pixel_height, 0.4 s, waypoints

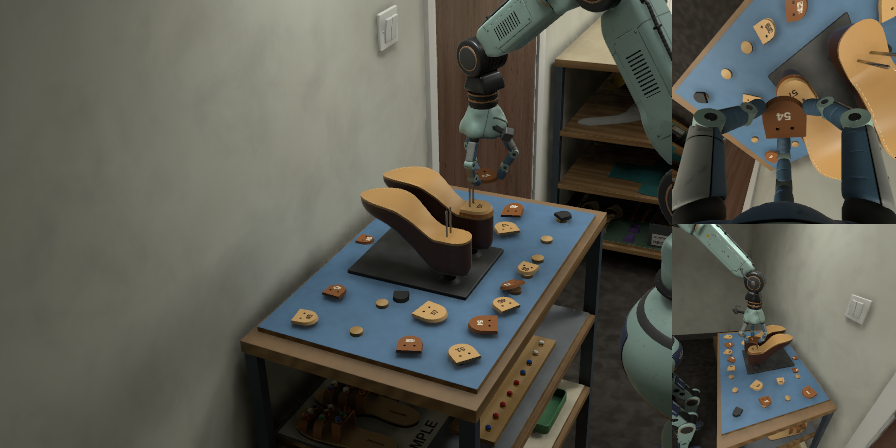R 245 793 1678, 2 100 -1, -99 2 13, 49, tips 0 -32 146, 28 16 146, -29 16 146. Base. Camera 1001, -3 47 88, 100 7 0

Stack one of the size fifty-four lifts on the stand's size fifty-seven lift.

R475175207498431501485t500510497i487494496m513493496 B500500500
